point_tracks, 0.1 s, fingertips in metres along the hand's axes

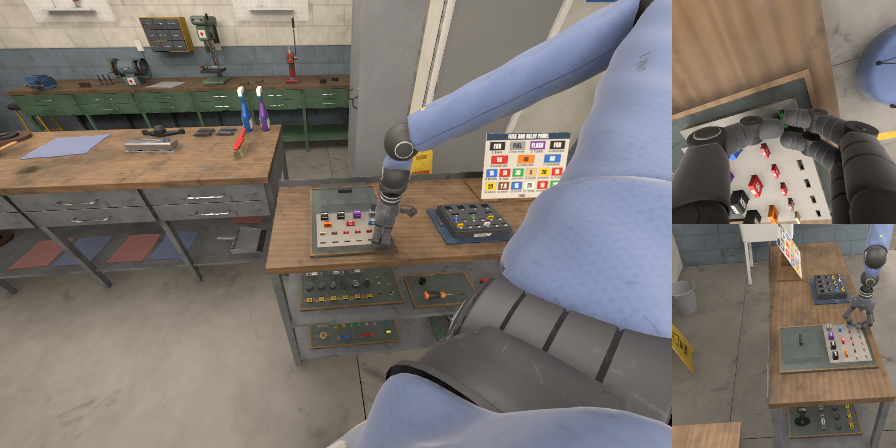R 157 48 837, -1 69 73, -30 69 -66, 0, tips 0 -12 158, 15 9 160, -15 6 159. Base. Head -37 40. Camera 612, 0 -76 -65
0: (385.7, 212.1, 0.749)
1: (380.7, 234.9, 0.843)
2: (379.7, 239.1, 0.830)
3 thumb: (0.000, -0.012, 0.158)
4 index: (0.015, 0.009, 0.160)
5 middle: (-0.015, 0.006, 0.159)
base: (0.000, 0.000, 0.000)
head: (-0.650, 0.700)

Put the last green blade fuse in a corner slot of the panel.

0: (386.6, 208.5, 0.738)
1: (381.4, 231.9, 0.832)
2: (380.3, 236.2, 0.819)
3 thumb: (0.000, -0.009, 0.156)
4 index: (0.015, 0.007, 0.159)
head: (-0.648, 0.701)
